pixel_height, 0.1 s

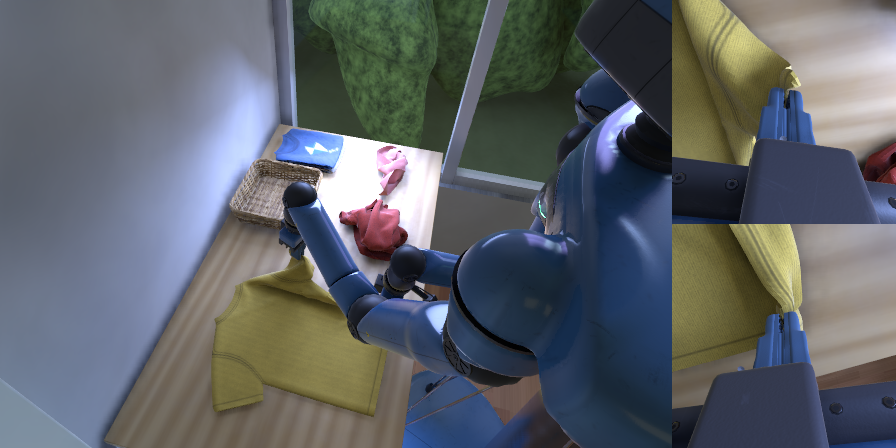R 152 984 597, -10 98 14, 33 -10 94, 2. L -74 951 733, -6 100 7, 59 -2 81, 3. Base. Camera 1036, 2 75 66, 100 -3 0

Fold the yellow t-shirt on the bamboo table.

R384303051498500500499 L298250073494506502498 B500500500
